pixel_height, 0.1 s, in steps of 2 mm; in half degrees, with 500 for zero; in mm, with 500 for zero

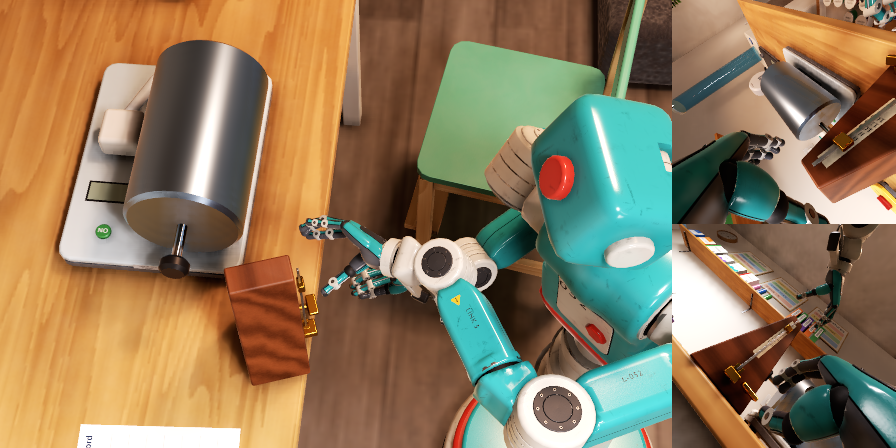R -15 1365 652, -91 33 -24, -31 -94 -10, 19, tips 10 16 82, 16 46 83, 4 45 83, -6 27 44, -14 26 39. L -62 1176 602, -90 38 -23, 26 2 -97, 63, tips 10 8 81, 14 -69 82, 3 -70 83, -8 -70 80, -19 -69 68. Camera 2155, -3 87 48, 100 4 0

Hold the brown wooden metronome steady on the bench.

R356292398496503510501t500500500i500500500m500500500r499500500l499500500 L316260489497503503500
